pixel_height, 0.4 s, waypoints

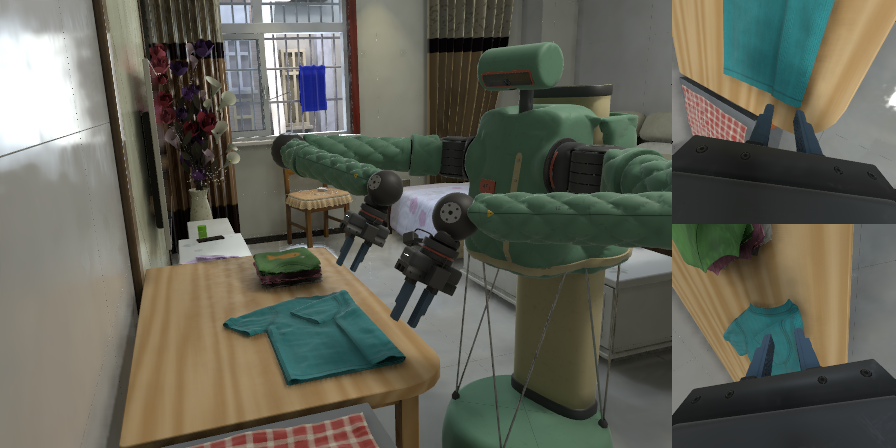R 10 407 1239, -48 86 -15, 83 50 25, 30. L 110 406 906, -48 86 -15, 83 50 25, 29. Camera 493, -1 24 97, 100 5 0

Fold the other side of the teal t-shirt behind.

R305266101506500480503 L361318097507500477503
